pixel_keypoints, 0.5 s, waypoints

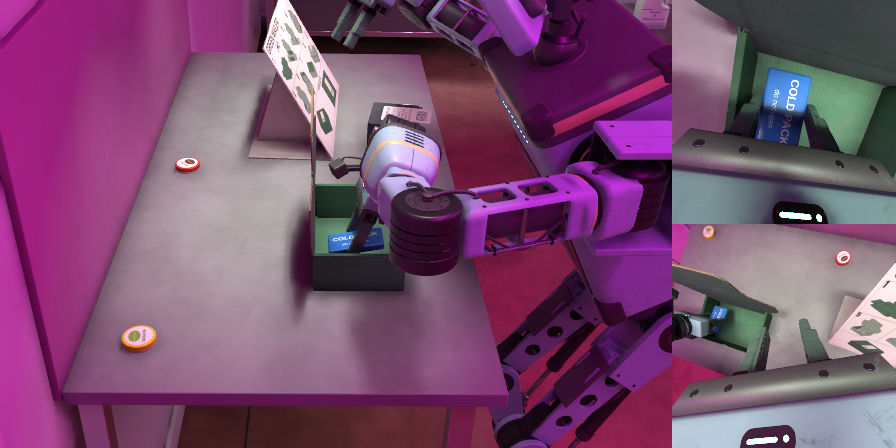R 16 -360 1586, -50 84 21, -48 -47 74, 40. L 33 24 1473, -35 80 49, -3 -54 84, 56. Base. Camera 888, 2 -84 -54

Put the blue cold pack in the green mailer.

R539142499515228499500214499 L541477519515539517517571521 B500500500
